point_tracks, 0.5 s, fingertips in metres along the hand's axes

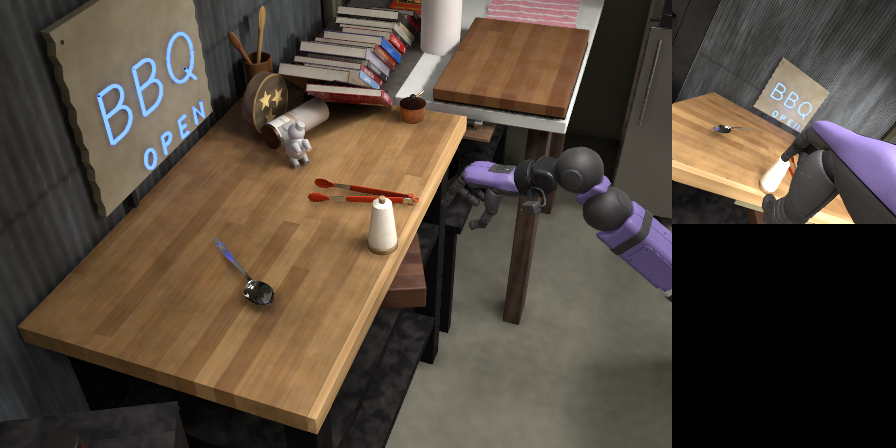R 227 -24 1346, -36 63 68, -75 -64 20, 28, tips 16 14 122, 16 78 123, 6 36 85, -8 31 76, -18 32 69. Base. Camera 1982, -5 -78 -63
0: (492.5, 164.9, 1.264)
1: (469.3, 218.4, 1.341)
2: (449.0, 201.9, 1.351)
3 thumb: (0.016, 0.014, 0.122)
4 index: (0.016, 0.078, 0.123)
5 middle: (0.006, 0.036, 0.085)
6 ring: (-0.008, 0.031, 0.076)
7 little: (-0.018, 0.032, 0.069)
base: (0.000, 0.000, 0.000)

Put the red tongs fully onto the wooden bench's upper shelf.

0: (513.3, 174.2, 1.305)
1: (472.7, 220.6, 1.377)
2: (456.2, 192.6, 1.387)
3 thumb: (0.015, 0.006, 0.122)
4 index: (0.016, 0.088, 0.122)
5 middle: (0.006, 0.036, 0.087)
6 ring: (-0.008, 0.031, 0.078)
7 little: (-0.018, 0.033, 0.070)
